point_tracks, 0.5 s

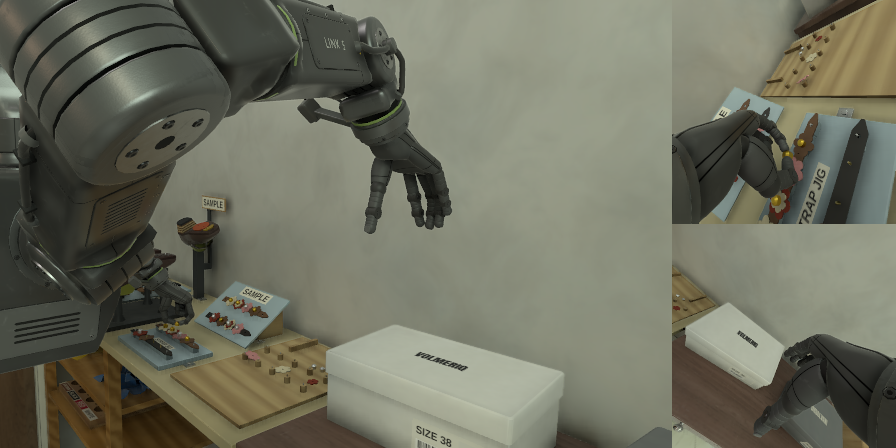R 76 -2 619, -3 99 13, 73 -7 68, 81, tips 13 -10 103, 18 89 104, 3 90 105, -11 90 102, -24 88 86. L -399 256 1290, -2 99 13, -98 0 -18, 2, tips 15 -27 90, 17 -46 92, 6 -37 52, -9 -36 47, -18 -35 43. Base. Camera 494, 2 -99 -13
0: (401.8, 120.9, 0.604)
1: (369.2, 224.3, 0.585)
2: (422.9, 218.7, 0.653)
3: (0.013, -0.010, 0.103)
4: (0.018, 0.089, 0.104)
5: (0.003, 0.090, 0.105)
6: (-0.011, 0.090, 0.102)
7: (-0.024, 0.088, 0.086)
10: (176.7, 277.9, 1.274)
11: (173.1, 324.4, 1.288)
12: (182.1, 324.1, 1.292)
13: (0.015, -0.027, 0.090)
14: (0.017, -0.046, 0.092)
15: (0.006, -0.037, 0.052)
16: (-0.009, -0.036, 0.047)
17: (-0.018, -0.035, 0.043)
base: (0.000, 0.000, 0.000)

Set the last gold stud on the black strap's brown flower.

0: (401.7, 120.9, 0.604)
1: (369.2, 224.3, 0.585)
2: (422.9, 218.8, 0.653)
10: (145.7, 282.2, 1.289)
11: (142.5, 328.1, 1.303)
12: (150.9, 327.8, 1.306)
13: (0.015, -0.034, 0.088)
14: (0.017, -0.040, 0.088)
15: (0.005, -0.037, 0.052)
